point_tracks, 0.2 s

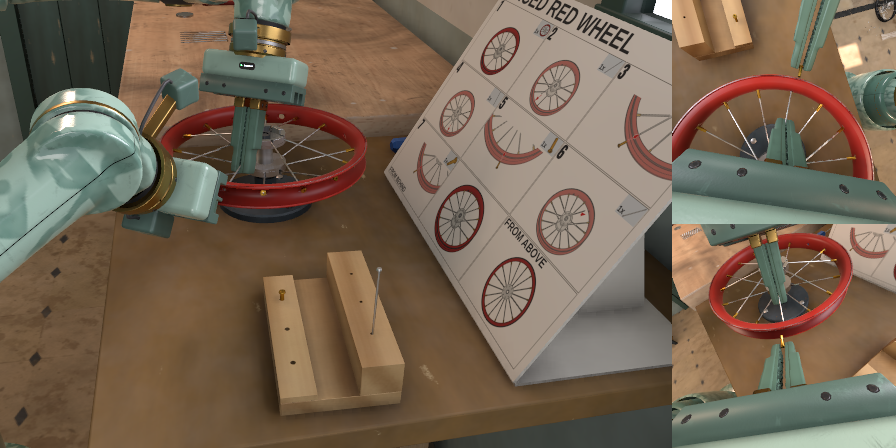R -141 -20 696, 21 16 96, 95 18 -24, 5. L -106 -71 769, -14 98 13, -95 -17 25, 0. Base. Camera 406, 3 -86 -50
0: (143.1, 177.8, 0.580)
1: (188.6, 201.7, 0.699)
2: (210.7, 206.0, 0.693)
10: (256.2, 55.7, 0.754)
11: (234.7, 160.2, 0.772)
12: (250.9, 162.9, 0.767)
base: (0.000, 0.000, 0.000)

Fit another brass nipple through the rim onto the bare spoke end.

0: (150.4, 179.3, 0.586)
1: (196.7, 203.3, 0.704)
2: (214.0, 206.6, 0.699)
10: (255.6, 56.2, 0.752)
11: (234.2, 160.8, 0.771)
12: (250.1, 163.5, 0.766)
